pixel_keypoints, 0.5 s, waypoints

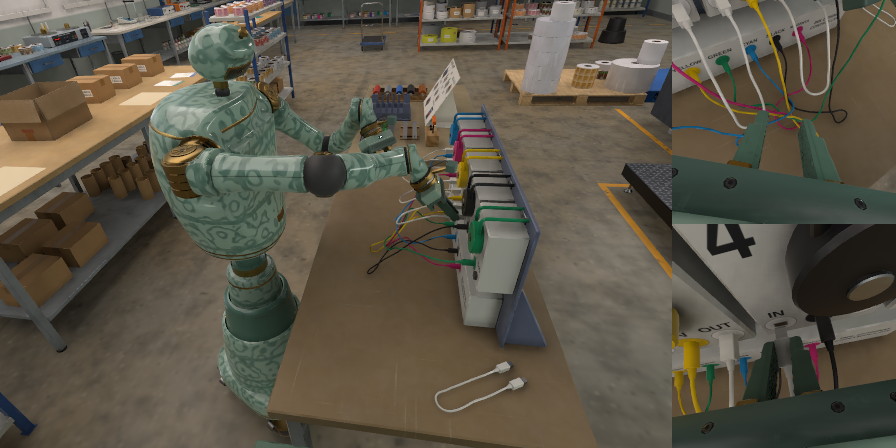R 325 -27 1045, 68 66 32, -17 57 -80, 15. L 171 -166 1185, 44 90 3, -77 39 -51, 32. Base. Camera 1674, -5 -81 -58

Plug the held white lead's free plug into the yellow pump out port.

R594439498620481492620487504 L537368500 B500500500
